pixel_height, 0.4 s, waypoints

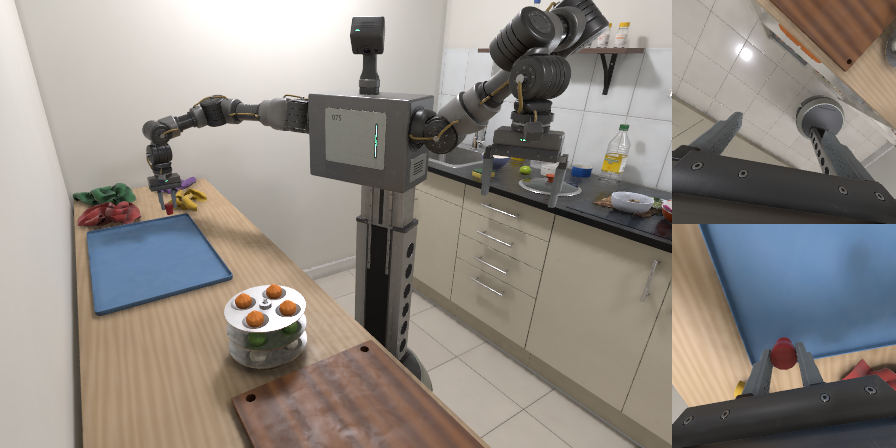R -656 562 1490, 0 100 0, -84 0 -54, 32. L 346 252 732, 0 100 0, -82 0 57, 110. Base. Camera 643, 0 39 92, 100 0 0

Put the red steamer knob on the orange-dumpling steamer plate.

R170208118500465500469 L517193390 B500500500
